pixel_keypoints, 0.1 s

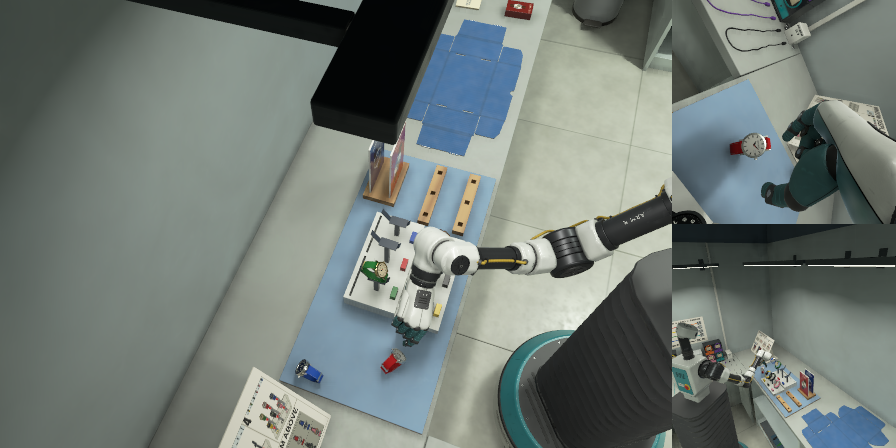R 163 243 1293, -31 54 78, -3 81 -58, 37, tips 15 11 124, 15 82 125, 6 44 74, -10 41 66, -21 39 59. Base. Camera 1397, -7 -49 -87

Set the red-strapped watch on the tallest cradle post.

R589631507562653499569683504t499500500i500500500m500499499r500500500l499500499 B500500500
